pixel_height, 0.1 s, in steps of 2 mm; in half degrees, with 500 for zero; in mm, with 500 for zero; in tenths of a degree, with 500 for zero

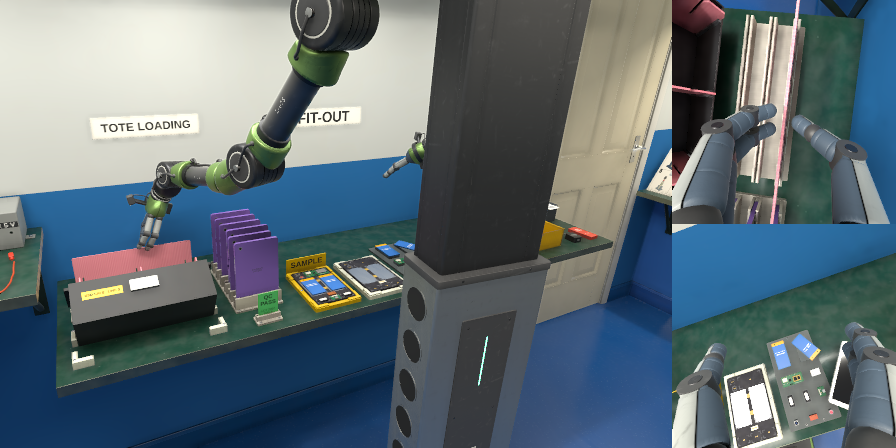R 252 424 1519, -20 76 62, 97 5 25, 126, tips 0 -75 146, 12 74 147, -12 74 147. L -536 578 1254, -33 90 -27, -50 8 86, 16, tips 0 17 145, 12 -16 146, -12 -16 146. Base. Camera 1542, 1 37 93, 100 -3 0

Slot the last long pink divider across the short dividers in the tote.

R407174559 L143248472500500500500t500500500i500500500m500500500 B500500500
